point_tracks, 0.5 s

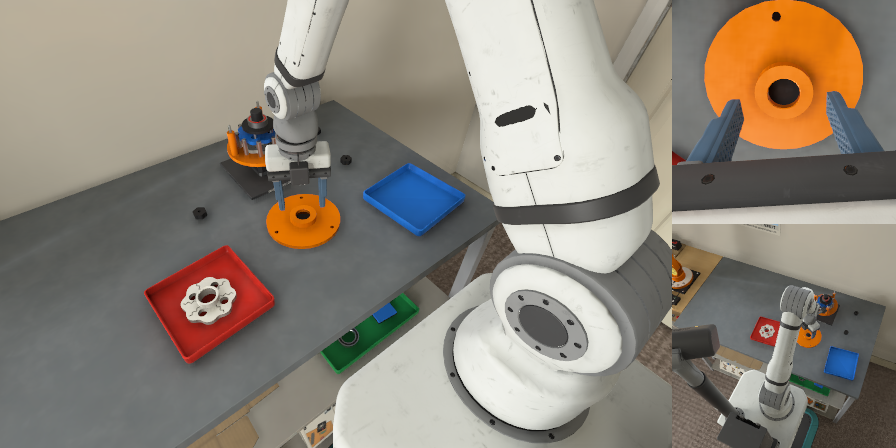R -67 -45 720, 0 70 71, 99 -8 9, 68. Base. Camera 541, 0 -70 -72
0: (296.5, 148.7, 0.635)
1: (278.5, 202.1, 0.717)
2: (323.3, 198.5, 0.724)
base: (0.000, 0.000, 0.000)

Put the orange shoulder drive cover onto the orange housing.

0: (297.2, 155.3, 0.644)
1: (279.4, 207.2, 0.726)
2: (323.5, 203.6, 0.734)
